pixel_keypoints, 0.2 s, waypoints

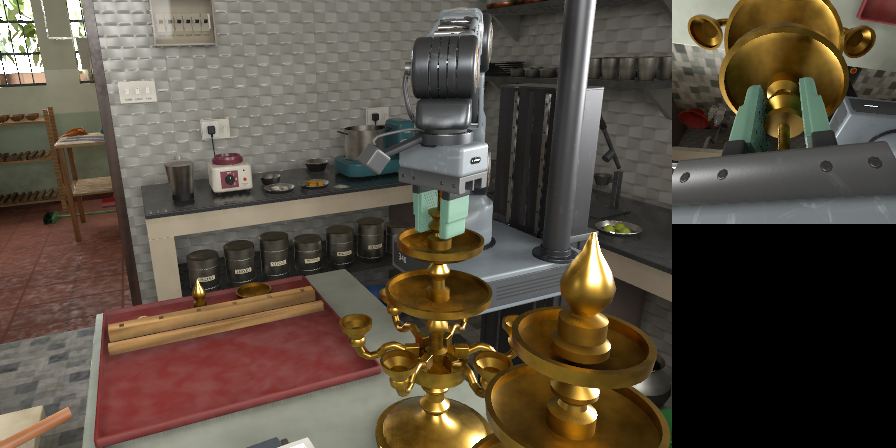R 131 -1 658, 3 95 30, -64 -22 74, 28. Base. Camera 528, -3 -95 -31

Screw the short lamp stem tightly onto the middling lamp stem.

R605355500601501513603493487
